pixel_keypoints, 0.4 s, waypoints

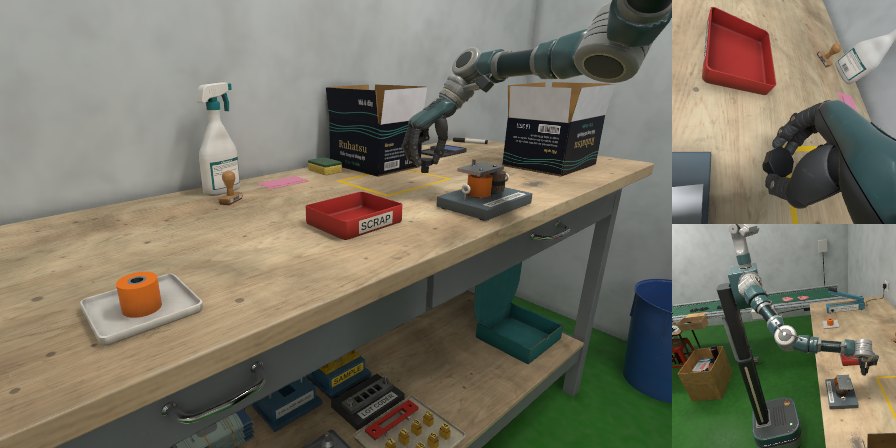R 209 -151 1029, 1 94 34, -99 6 -14, 28, tips 15 25 124, 25 67 126, 6 68 126, -10 42 56, -22 42 51. Base. Camera 317, -2 -94 -35

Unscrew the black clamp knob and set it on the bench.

R590350513594427508580427518t500517495i499492498m500491497r500500500l500500500 B500500500
